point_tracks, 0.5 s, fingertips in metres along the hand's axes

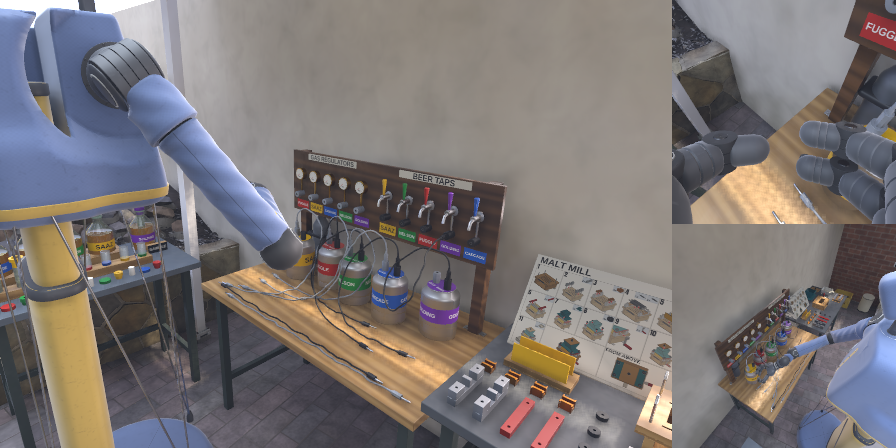R -334 -43 1849, 3 32 95, 100 5 -5, 22, tips 0 -23 158, 15 22 160, -15 21 160. Base. Camera 845, 2 -95 -31
0: (253.5, 203.2, 1.736)
1: (254.5, 212.9, 1.850)
2: (264.0, 213.4, 1.848)
3 thumb: (0.000, -0.023, 0.158)
4 index: (0.015, 0.022, 0.160)
5 middle: (-0.015, 0.021, 0.160)
base: (0.000, 0.000, 0.000)

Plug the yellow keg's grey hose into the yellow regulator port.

0: (255.8, 195.7, 1.736)
1: (246.5, 212.4, 1.821)
2: (255.9, 211.5, 1.838)
3 thumb: (0.000, -0.024, 0.159)
4 index: (0.015, 0.021, 0.160)
